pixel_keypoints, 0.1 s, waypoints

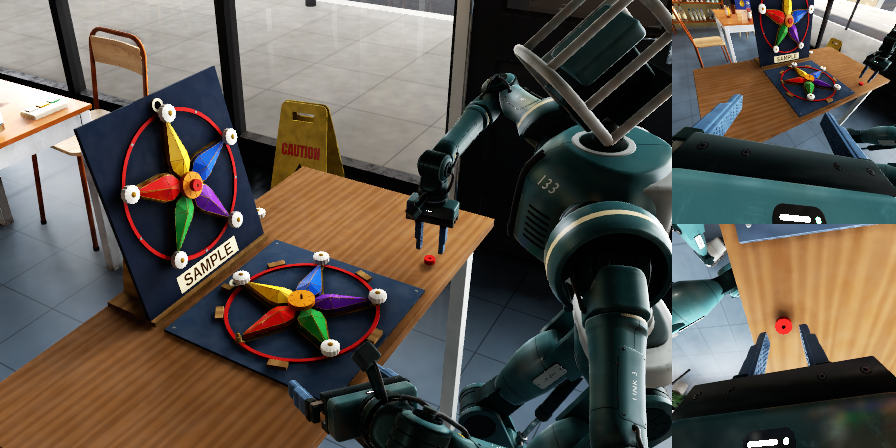R 220 51 1668, 2 85 52, -91 -20 37, 43. L 1 211 959, -41 -13 90, 91 -11 40, 110. Base. Camera 975, -1 -85 -53

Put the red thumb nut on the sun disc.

R595470503 L541783500 B500500500
